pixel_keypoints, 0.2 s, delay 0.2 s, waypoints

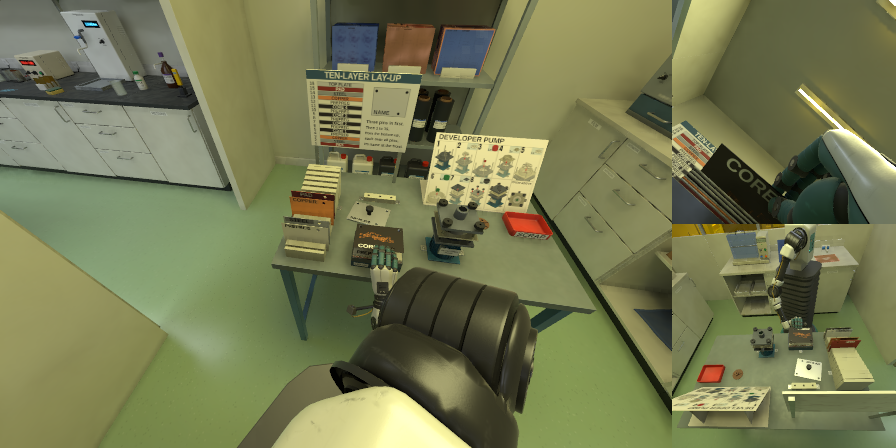R 135 82 761, 12 -81 57, -20 -58 -79, 0, tips 16 42 124, 21 53 126, 4 51 124, -12 50 122, -28 49 109. Base. Head -52 46. Camera 706, 0 -70 -72

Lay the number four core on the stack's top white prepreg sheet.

R541591507541542512541537513t504535479i498476488m501495498r500498499l500500500 B500500500
